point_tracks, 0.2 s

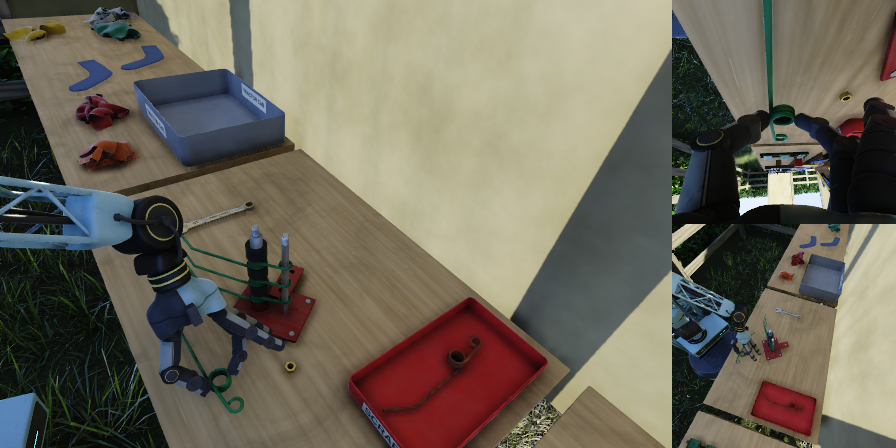R -200 253 675, 31 90 30, 77 -42 48, 31, tips 0 -31 175, 30 109 169, 0 24 177, -30 106 172. Base. Camera 716, 9 -76 -64
0: (187.8, 312.5, 0.639)
1: (203.3, 380.7, 0.662)
2: (230.9, 362.6, 0.687)
3: (0.000, -0.031, 0.175)
4: (0.030, 0.109, 0.169)
5: (0.000, 0.024, 0.177)
6: (-0.030, 0.106, 0.172)
base: (0.000, 0.000, 0.000)

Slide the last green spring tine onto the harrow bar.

0: (186.3, 281.3, 0.615)
1: (209.0, 349.2, 0.645)
2: (228.5, 335.4, 0.664)
3: (0.000, -0.008, 0.167)
4: (0.030, 0.104, 0.172)
5: (0.000, -0.008, 0.163)
6: (-0.030, 0.108, 0.170)
